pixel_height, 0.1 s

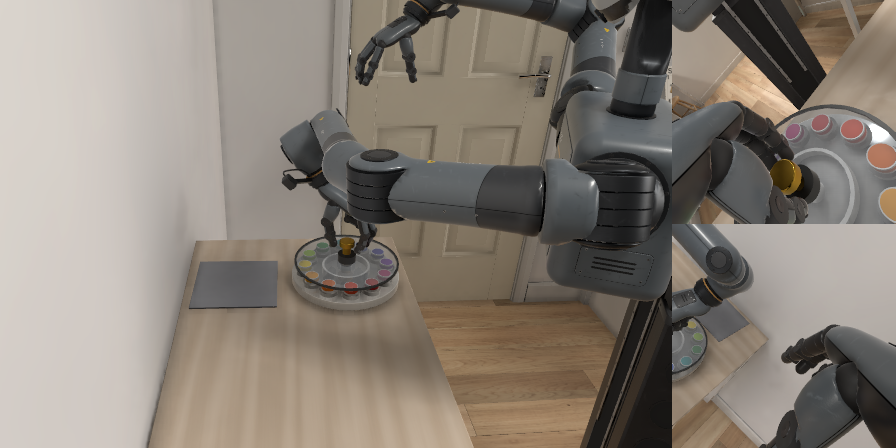R 130 298 1280, -1 100 0, -95 -1 -30, 96, tips 17 -13 122, 29 106 123, 6 107 125, -18 107 121. L 42 575 1008, -1 100 2, -97 -1 25, 37, tips 17 -20 124, 26 -74 124, 6 -74 125, -13 -42 59. Base. Camera 666, 2 47 88, 100 -4 0

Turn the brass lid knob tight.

R388077368 L345242092501444500502t500501500i500499500m500499500r500501505 B500500500
